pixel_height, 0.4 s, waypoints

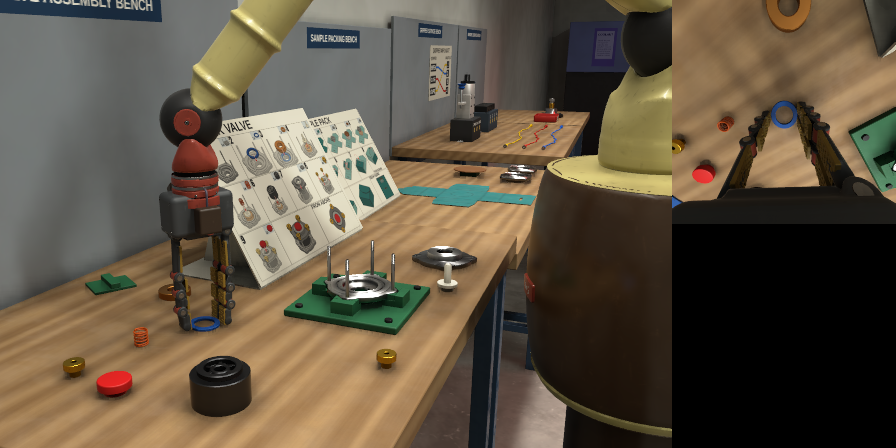R -195 366 879, 0 100 0, 82 0 57, 43. Base. Camera 390, 0 26 97, 100 0 0

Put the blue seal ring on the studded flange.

R202301038500500500499
